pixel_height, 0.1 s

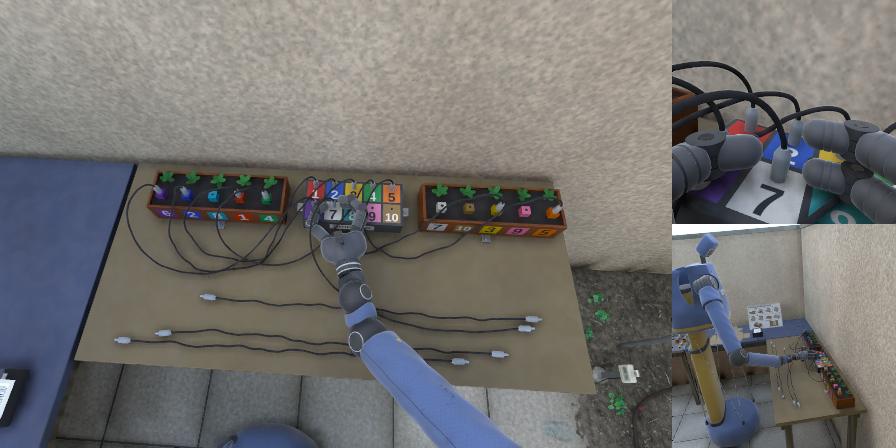R -16 846 439, -19 9 98, 97 -11 20, 27, tips 0 -26 159, 15 22 160, -15 24 160. Base. Camera 927, -1 91 41, 100 1 0

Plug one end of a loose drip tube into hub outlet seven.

R335208096500500500499t500501500i500500500m500499500 B500500500
